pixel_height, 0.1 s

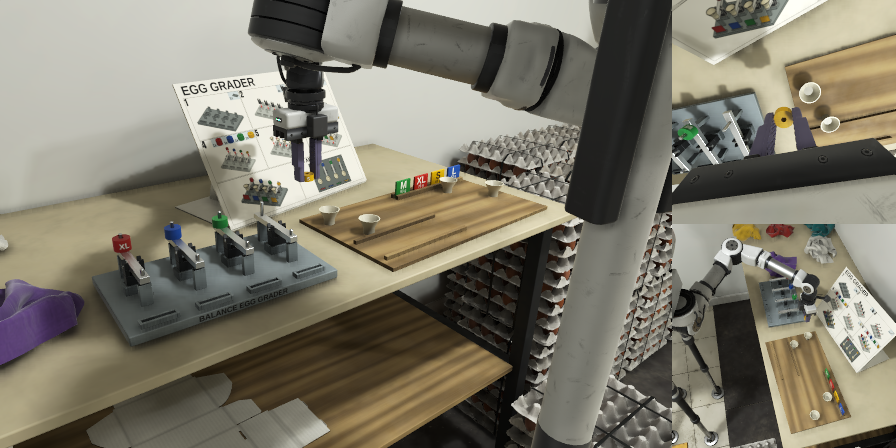R -51 302 952, 1 100 0, 80 -1 60, 23. Base. Camera 423, 0 39 92, 100 -1 0

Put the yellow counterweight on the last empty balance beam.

R285172133499501500494
